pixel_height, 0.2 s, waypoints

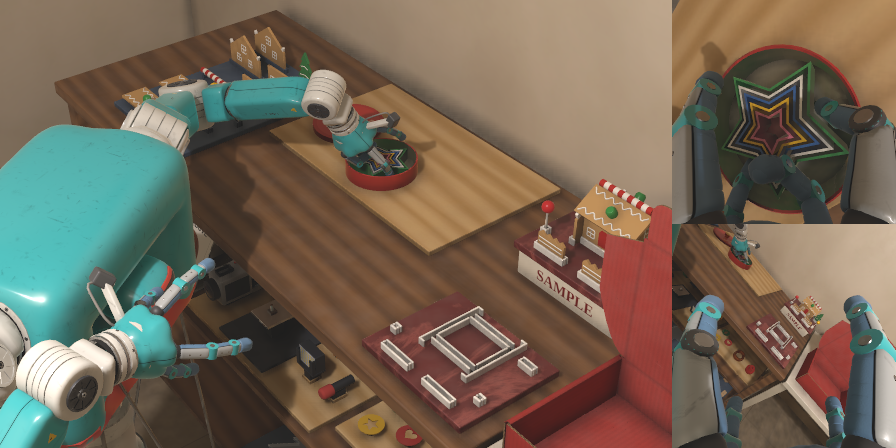R -193 880 1024, 58 28 76, 78 5 -62, 126, tips 0 -73 123, 72 0 123, 0 72 123, -72 0 123. L 40 1168 1804, 43 86 27, 57 -2 -82, 73, tips 0 44 123, 73 0 123, 0 -42 124, 17 0 79. Camera 1204, -2 59 81, 100 3 0

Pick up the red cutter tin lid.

R197318323 L374146066500499501494t500496500m500502500r500500500
